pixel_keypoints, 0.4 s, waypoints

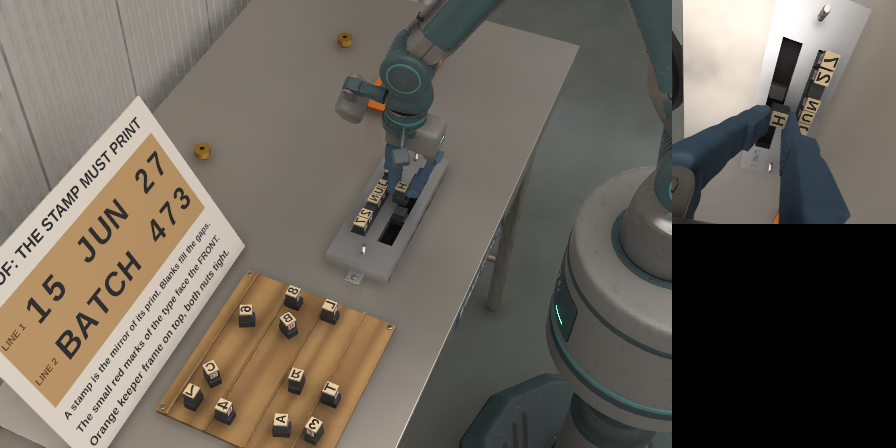R 101 -64 1466, -2 65 76, -91 -33 26, 17. Base. Camera 1129, 0 -66 -76

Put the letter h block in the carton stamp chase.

R569363499573449500555439499 B501500500
